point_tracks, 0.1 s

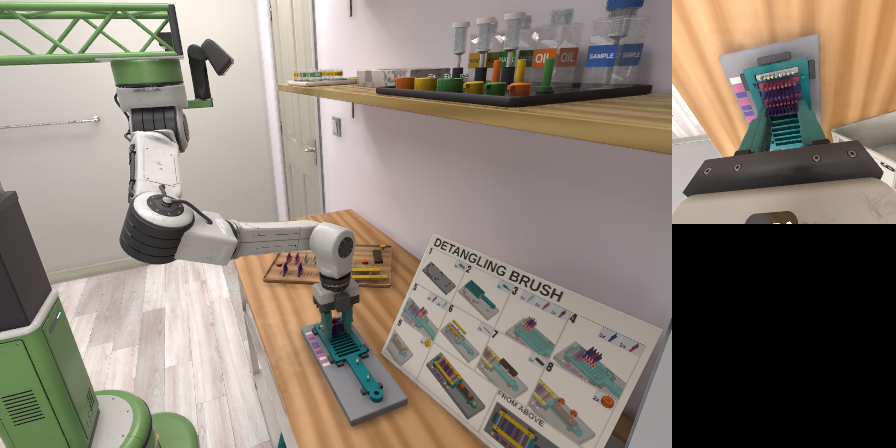R 4 246 896, 4 92 38, 92 -18 35, 39. Base. Camera 620, -4 -92 -38
0: (334.5, 283.9, 0.850)
1: (324.9, 331.3, 0.886)
2: (347.9, 324.3, 0.906)
base: (0.000, 0.000, 0.000)

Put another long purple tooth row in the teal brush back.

0: (334.5, 284.0, 0.850)
1: (322.0, 332.3, 0.883)
2: (350.7, 323.6, 0.908)
